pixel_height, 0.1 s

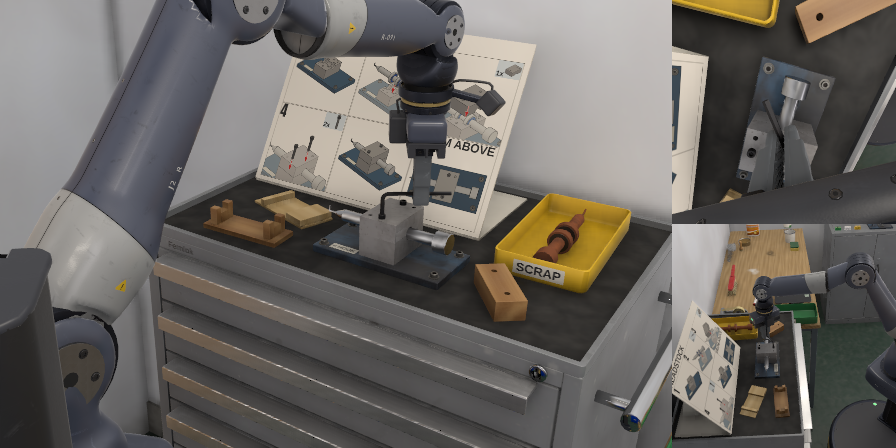R 120 420 1018, 2 100 3, -2 3 -100, 5. Base. Camera 526, 1 42 91, 100 -2 0

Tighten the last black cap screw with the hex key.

R419198105500532501495 B500500500
